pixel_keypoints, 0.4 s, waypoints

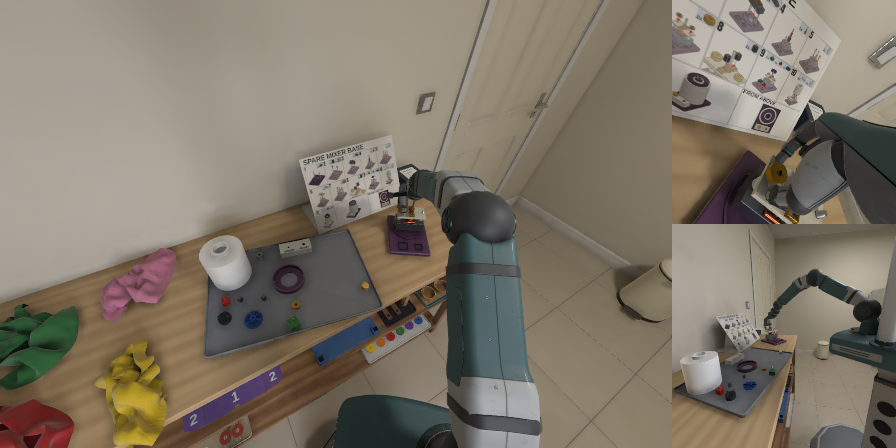R 244 -59 970, -1 69 73, 11 -72 68, 15, tips 11 27 124, 20 69 125, 6 44 67. Base. Camera 780, 0 -70 -71

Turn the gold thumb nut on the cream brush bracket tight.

R570437500564478505563472495t493513500i507487499m500500503 B500500500
